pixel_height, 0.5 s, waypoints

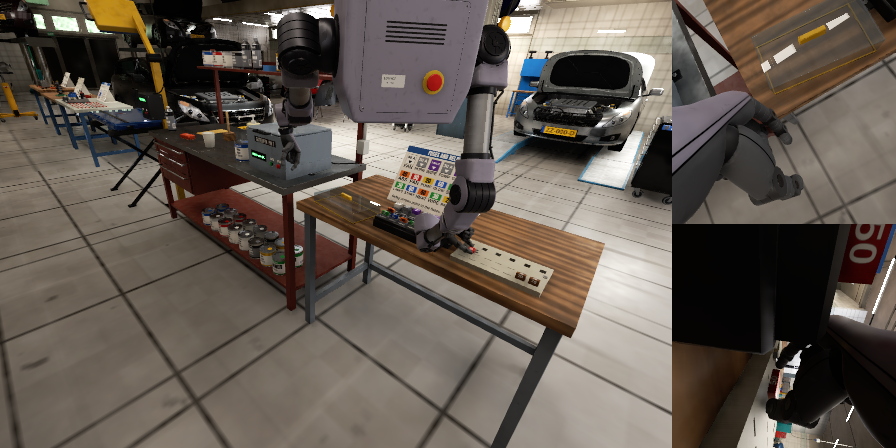R 532 602 1019, 77 53 -35, 50 -15 86, 22, tips 13 21 124, 23 72 126, 5 43 75, -11 40 66, -27 38 59. L -199 414 1365, -27 82 -51, -57 -56 -60, 24, tips 15 -20 124, 23 -73 125, 5 -44 74, -11 -40 66, -27 -38 59. Base. Camera 631, 2 46 89, 100 -4 0

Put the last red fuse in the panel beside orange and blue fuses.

R469247026500500501478t504532490i498468489m500500497r500500498l500500498 L287164217500500500501t500500500i500500500m500500501r500500500l500500499 B500500500
